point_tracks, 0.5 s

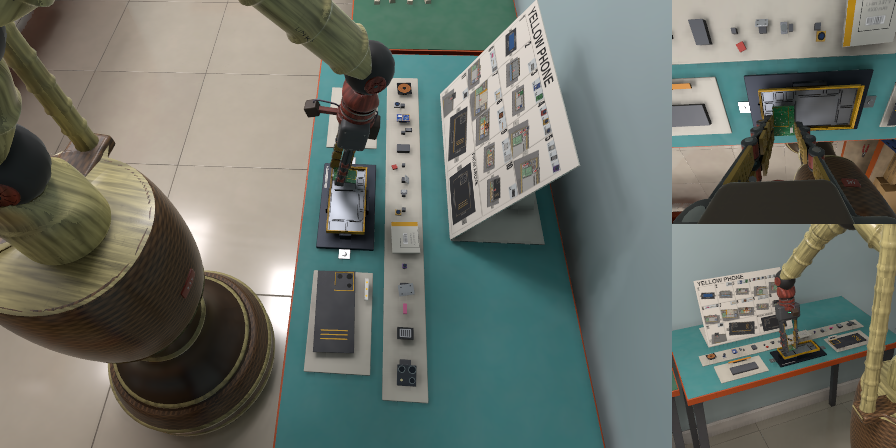R 11 -114 952, -15 48 86, -7 86 -50, 33. Base. Camera 835, -3 -50 -86
0: (350.2, 131.9, 0.848)
1: (340.8, 159.2, 0.965)
2: (339.2, 179.4, 0.939)
base: (0.000, 0.000, 0.000)

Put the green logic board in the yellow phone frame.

0: (349.8, 134.7, 0.854)
1: (340.2, 162.6, 0.970)
2: (338.7, 180.5, 0.946)
